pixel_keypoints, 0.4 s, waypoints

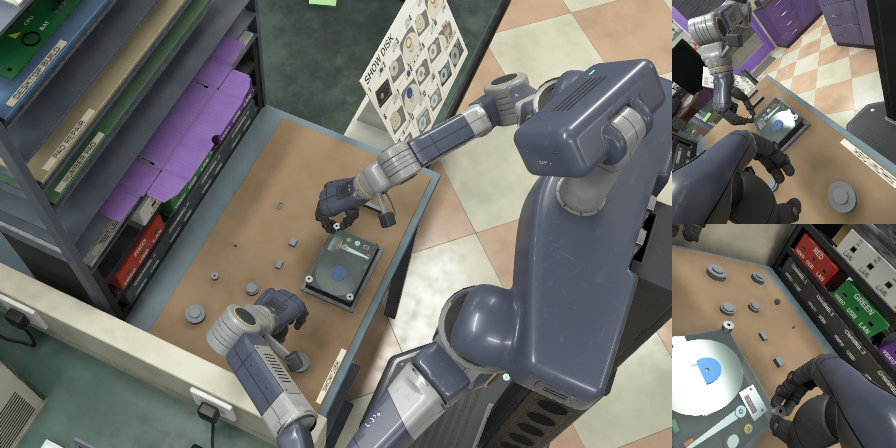R 2 3 1629, -3 49 87, -100 3 -5, 6, tips 15 35 124, 24 56 125, 6 55 125, -10 42 56, -22 42 51. L -92 201 1457, -2 49 87, -58 70 -41, 24, tips 15 -27 124, 24 -66 125, 7 -66 125, -10 -40 66, -21 -39 60. Base. Camera 2359, 3 -48 -88

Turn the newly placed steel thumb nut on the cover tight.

R502458499503505498496497502t502511496i499495498m500495498r499499500l500500500 L449620500t500501500i500500500m500499500r500500499l500500500 B500500500
